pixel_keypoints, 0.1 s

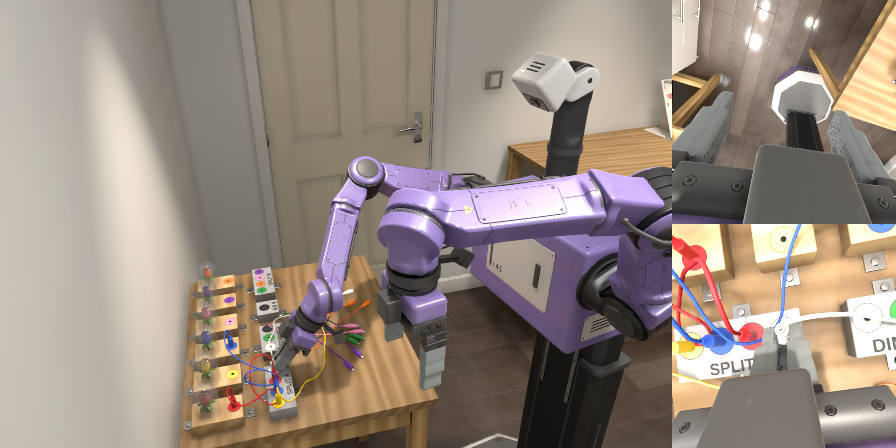R -135 327 1170, -53 80 29, -22 -46 86, 12. L 107 185 705, 5 88 47, -36 -42 83, 94. Base. Camera 882, -6 -88 -47

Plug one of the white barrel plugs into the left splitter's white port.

R468648501443713498441695505 L574589500 B500500500
